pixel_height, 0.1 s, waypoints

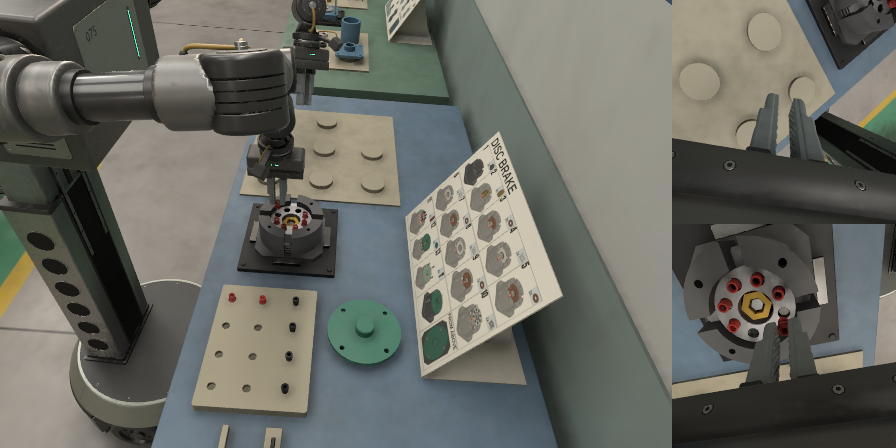R -83 661 747, 0 100 0, -100 0 4, 10. L -42 583 1026, -2 90 -44, -74 -30 -60, 12. Base. Camera 769, 4 70 71, 100 -6 0

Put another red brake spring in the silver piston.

R277200101500500500495 L303099187500501500500 B500500500
